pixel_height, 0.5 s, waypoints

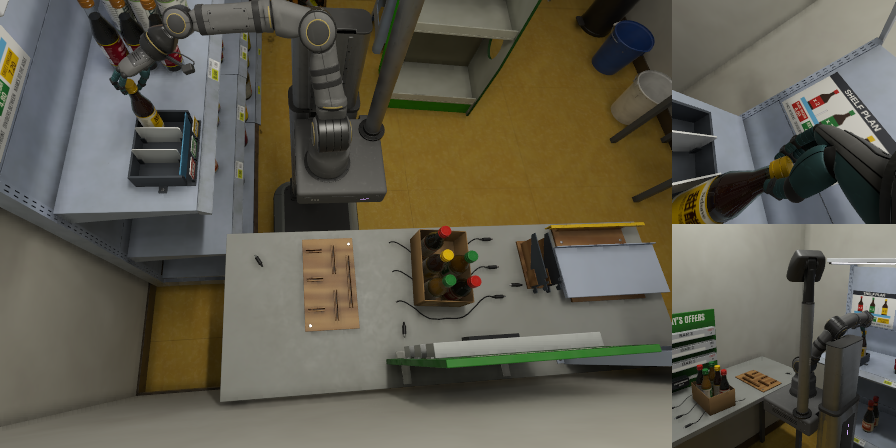R -443 775 638, -42 91 -3, -71 -35 -61, 24, tips 13 21 105, 18 57 106, 4 58 107. Base. Camera 1098, 9 93 35, 100 -9 0

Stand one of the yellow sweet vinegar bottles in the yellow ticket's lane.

R131088320500500500485t501518495i499492498m500492497 B500500500
